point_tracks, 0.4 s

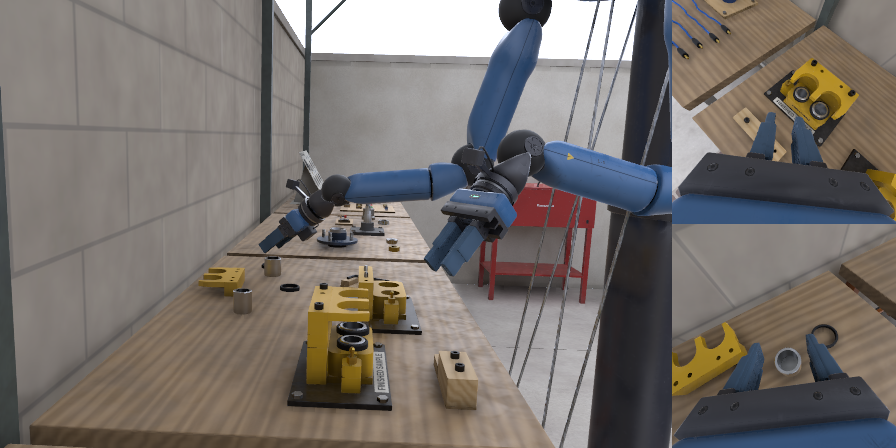R -158 49 1446, -72 57 38, 38 -13 91, 60. L 155 55 846, -61 74 -29, -55 -13 82, 25. Base. Camera 348, 3 -99 -15
0: (305.4, 214.9, 1.400)
1: (263.4, 245.4, 1.410)
2: (279.0, 240.3, 1.483)
10: (485.7, 200.8, 0.880)
11: (431.1, 258.0, 0.865)
12: (452.9, 263.9, 0.827)
base: (0.000, 0.000, 0.000)

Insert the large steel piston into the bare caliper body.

0: (306.0, 225.9, 1.404)
1: (264.1, 256.2, 1.413)
2: (279.6, 250.6, 1.486)
10: (485.5, 200.8, 0.880)
11: (430.9, 258.1, 0.865)
12: (452.7, 263.9, 0.828)
